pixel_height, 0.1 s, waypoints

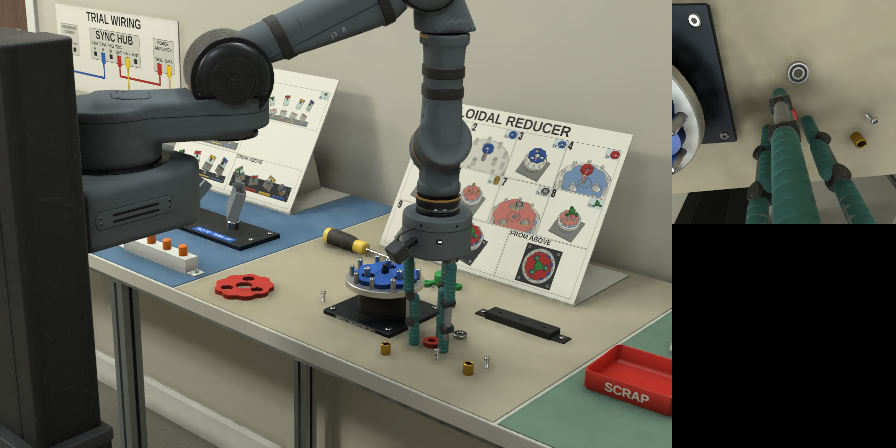R 150 641 1374, 0 100 0, 100 0 -3, 40. Base. Camera 655, 0 32 95, 100 -1 0

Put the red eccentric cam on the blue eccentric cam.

R432335015500500500480 B500500500
